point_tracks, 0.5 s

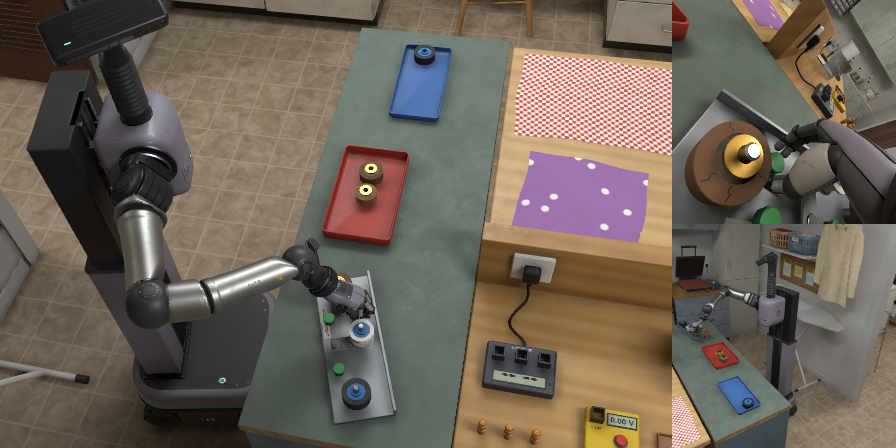R 36 183 1672, 7 59 80, 97 13 -18, 30, tips 13 18 104, 20 61 105, 6 61 105, -9 34 55. Base. Camera 2381, -7 -60 -80
0: (349.2, 279.0, 1.575)
1: (340.7, 307.6, 1.676)
2: (363.8, 311.2, 1.667)
3: (0.013, 0.018, 0.104)
4: (0.020, 0.061, 0.105)
5: (0.006, 0.061, 0.105)
6: (-0.009, 0.034, 0.055)
base: (0.000, 0.000, 0.000)

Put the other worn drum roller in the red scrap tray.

0: (344.6, 249.1, 1.502)
1: (336.0, 280.8, 1.603)
2: (360.2, 284.5, 1.593)
4: (0.019, 0.060, 0.105)
